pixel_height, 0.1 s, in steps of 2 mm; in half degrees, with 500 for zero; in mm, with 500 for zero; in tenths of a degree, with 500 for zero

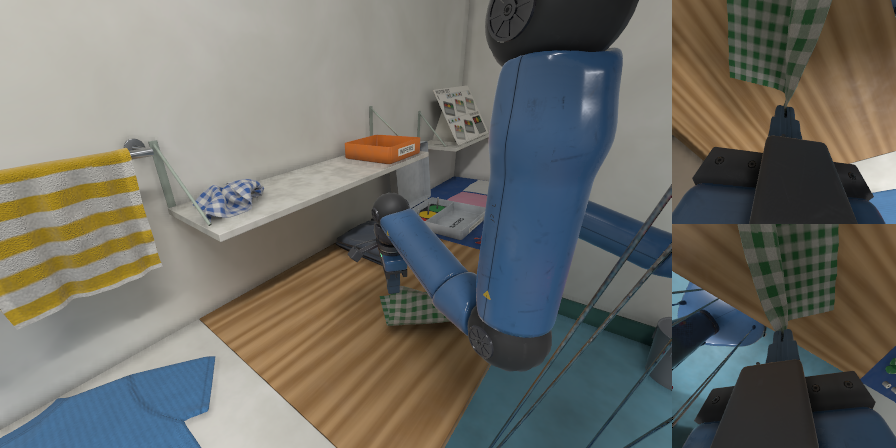R 382 472 665, -14 98 14, -4 -15 99, 2. L 112 472 653, 6 99 15, 4 15 -99, 2. Base. Camera 1408, -3 41 91, 100 6 0

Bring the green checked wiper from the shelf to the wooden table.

R500284460497500500499 L393293460497500499498 B500500500
